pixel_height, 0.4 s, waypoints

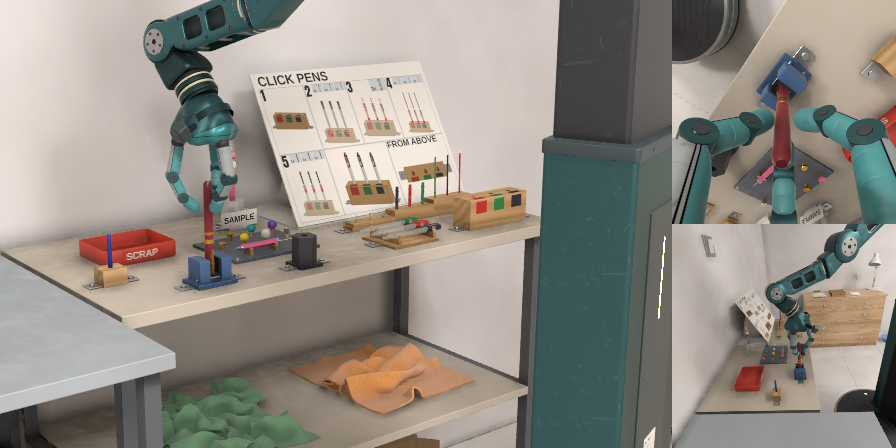R -192 377 1627, 1 100 1, -72 0 70, 21, tips 0 -18 152, 16 9 152, -16 9 152. Base. Camera 504, 0 24 97, 100 0 0

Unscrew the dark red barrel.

R207201127500605501499t500501500i500500500m500500500 B500500500
